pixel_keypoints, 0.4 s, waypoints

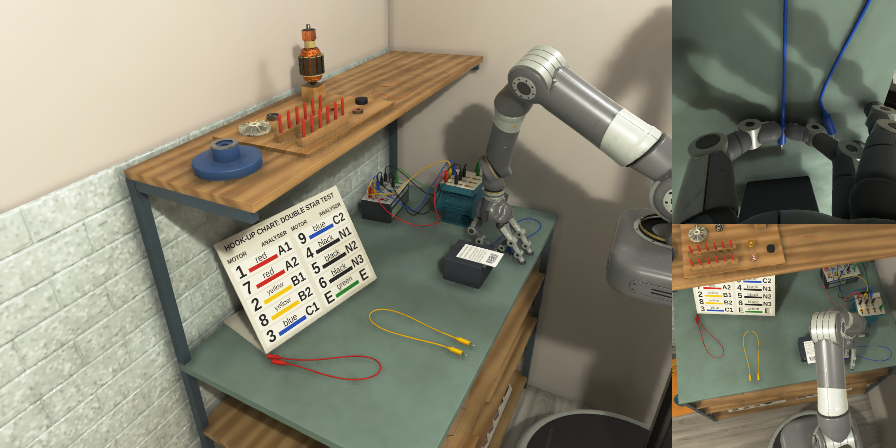R 496 74 1642, 11 88 46, 77 22 -60, 3, tips 0 -16 156, 30 109 169, 0 10 159, -30 109 169. Base. Camera 910, -6 -87 -49

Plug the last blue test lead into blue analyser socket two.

R653455473645502482649504486t500513492i500488507m500478486r500490506 B500500500
